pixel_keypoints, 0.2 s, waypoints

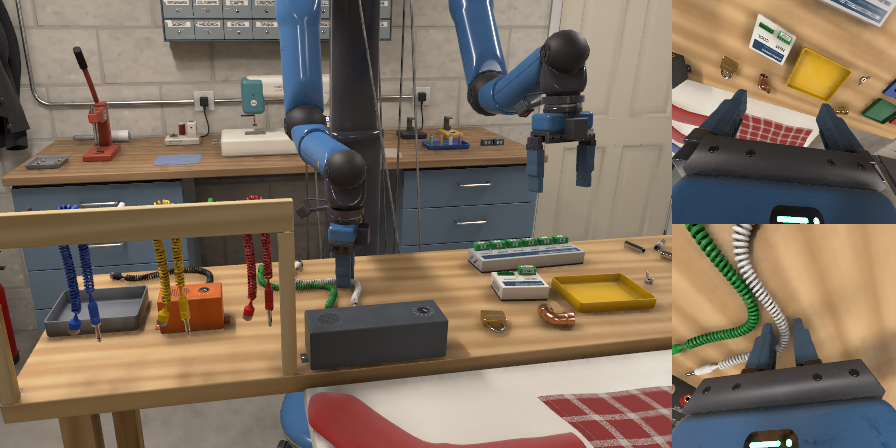R 18 108 1134, 0 94 34, 20 -33 92, 26. L 400 -74 1015, 5 98 21, 94 -11 31, 94. Base. Camera 498, 0 -94 -34

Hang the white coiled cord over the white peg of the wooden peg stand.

R508495500507582510509576489 L724335500 B500500500
